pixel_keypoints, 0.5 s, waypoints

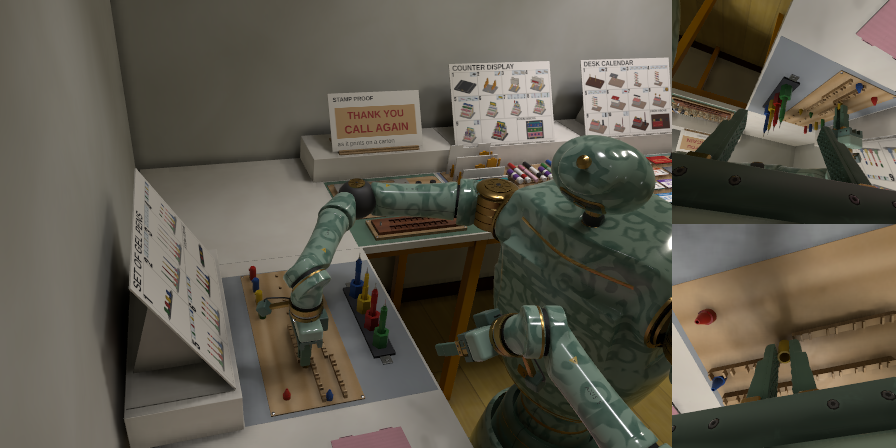R -68 282 1191, -6 85 52, -27 -52 81, 14. L 229 214 1015, -37 26 89, -88 22 -43, 80. Base. Camera 901, 5 -85 -53

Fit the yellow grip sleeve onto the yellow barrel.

R481583496480657498478644494 L666666500 B500500500
